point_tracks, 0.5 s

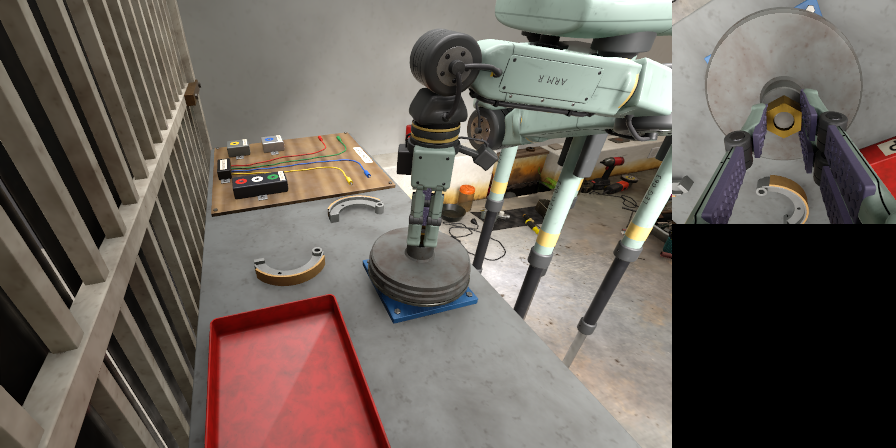R 139 8 559, 3 83 55, -19 55 -81, 26. Base. Camera 427, -3 -83 -55
0: (430.4, 157.7, 0.492)
1: (421.3, 220.1, 0.577)
2: (421.6, 236.2, 0.540)
base: (0.000, 0.000, 0.000)

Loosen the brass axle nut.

0: (430.8, 158.0, 0.492)
1: (422.7, 218.6, 0.581)
2: (421.0, 238.5, 0.535)
